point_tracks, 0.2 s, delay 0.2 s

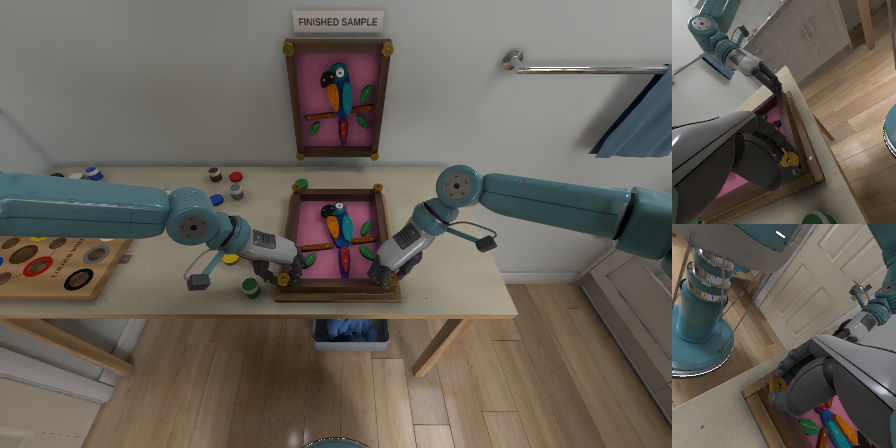R 113 110 557, 0 66 75, -92 29 -25, 17, tips 15 30 124, 24 61 125, 6 62 125. L -108 109 558, 0 66 75, -97 17 -15, 17, tips 15 -31 124, 24 -63 125, 6 -64 124. Base. Head 0 49. Camera 553, 0 -66 -75
0: (401.8, 241.3, 0.467)
1: (399.1, 274.2, 0.562)
2: (383.1, 280.5, 0.553)
3: (0.015, 0.030, 0.124)
4: (0.024, 0.061, 0.125)
5: (0.006, 0.062, 0.125)
10: (271.3, 240.7, 0.467)
11: (272.2, 278.9, 0.555)
12: (290.7, 275.1, 0.560)
13: (0.015, -0.031, 0.124)
14: (0.024, -0.063, 0.125)
15: (0.006, -0.064, 0.124)
base: (0.000, 0.000, 0.000)
head: (0.000, 0.849)

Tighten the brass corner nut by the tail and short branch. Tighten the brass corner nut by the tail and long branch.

0: (401.9, 240.9, 0.468)
1: (396.9, 277.7, 0.557)
2: (385.8, 276.5, 0.559)
3: (0.016, 0.046, 0.119)
4: (0.022, 0.056, 0.123)
5: (0.006, 0.053, 0.122)
10: (271.8, 241.0, 0.466)
11: (276.9, 275.8, 0.559)
12: (287.1, 278.7, 0.554)
13: (0.016, -0.048, 0.119)
14: (0.022, -0.056, 0.123)
15: (0.006, -0.057, 0.122)
head: (-0.001, 0.849)
